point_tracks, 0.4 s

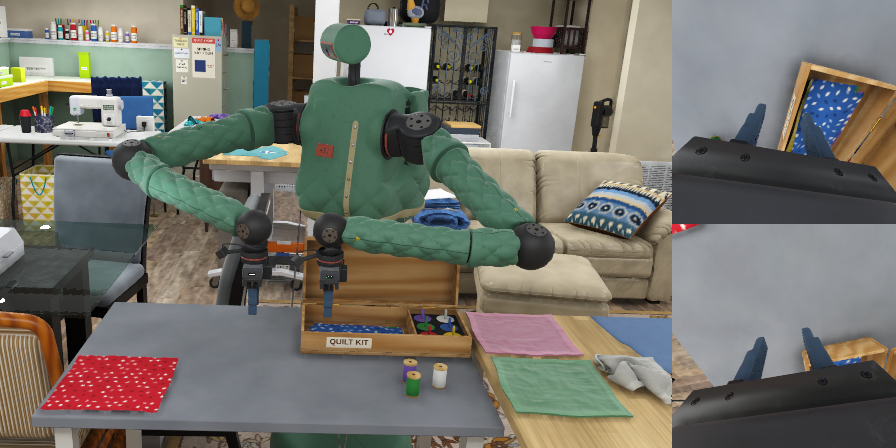R -210 206 1725, -4 95 30, -3 -30 95, 50. L -21 214 1731, -4 95 30, -3 -30 95, 50. Base. Camera 836, 5 -96 -28
0: (253.0, 259.9, 1.689)
1: (251.4, 309.7, 1.691)
2: (253.8, 298.3, 1.758)
10: (328.5, 262.6, 1.695)
11: (326.5, 300.7, 1.764)
12: (326.8, 312.2, 1.698)
base: (0.000, 0.000, 0.000)

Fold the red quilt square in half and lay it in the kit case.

0: (217.2, 263.3, 1.656)
1: (215.5, 314.3, 1.656)
2: (219.4, 302.9, 1.723)
10: (294.8, 265.9, 1.664)
11: (293.9, 305.5, 1.731)
12: (293.0, 316.7, 1.664)
base: (0.000, 0.000, 0.001)
